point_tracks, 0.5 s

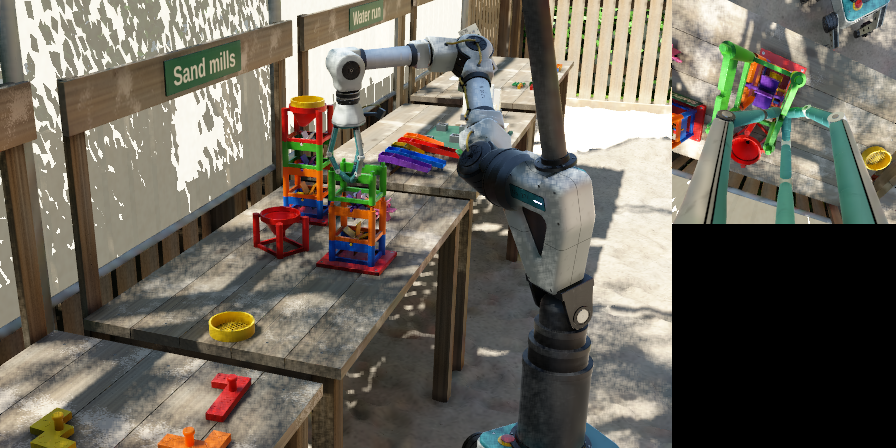R 39 -118 2241, 4 92 38, -48 36 -80, 3, tips 0 -10 198, 6 4 198, -2 6 197. Base. Camera 903, 0 -94 -34
0: (348.3, 133.0, 2.195)
1: (352.0, 176.2, 2.251)
2: (347.9, 178.9, 2.232)
3: (0.000, -0.010, 0.198)
4: (0.006, 0.004, 0.198)
5: (-0.002, 0.006, 0.197)
base: (0.000, 0.000, 0.000)

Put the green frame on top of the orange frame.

0: (348.4, 138.9, 2.200)
1: (352.2, 181.7, 2.256)
2: (347.8, 184.7, 2.236)
3: (0.000, -0.011, 0.198)
4: (0.007, 0.004, 0.198)
5: (-0.003, 0.006, 0.197)
